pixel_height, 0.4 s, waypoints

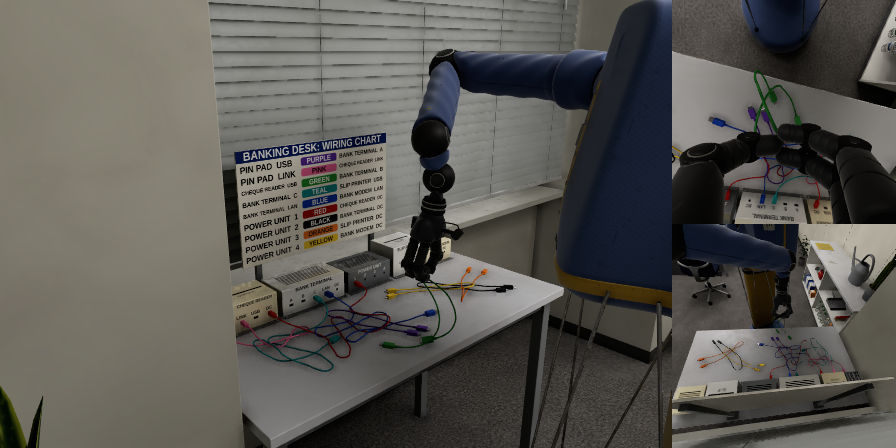R 207 528 1249, -13 99 2, -65 -7 -76, 0, tips 0 -14 158, 15 2 159, -15 1 159. Camera 721, -1 29 96, 100 2 0

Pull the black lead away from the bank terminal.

R449304087502500490500t500503499i500498498m500497499
